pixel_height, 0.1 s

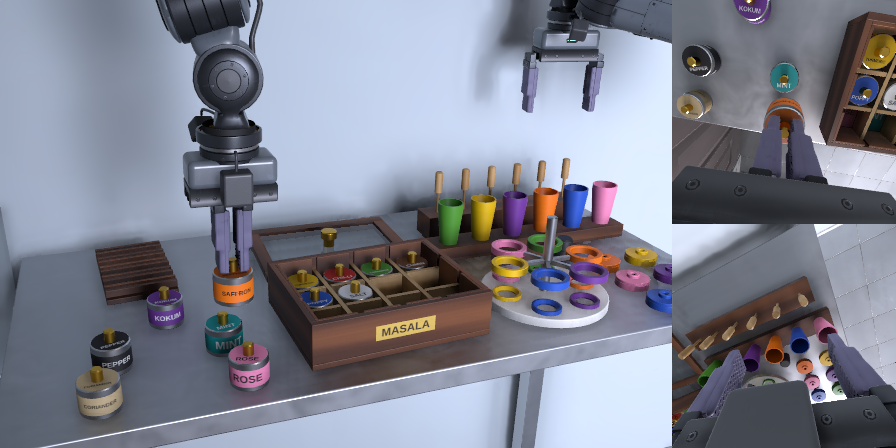R 376 262 1199, 0 100 0, 100 0 8, 94. L -117 341 744, -3 100 -1, 95 3 32, 12. Base. Camera 479, 0 37 93, 100 0 0

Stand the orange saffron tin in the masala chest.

R557103217 L275248137500500499488 B500500500
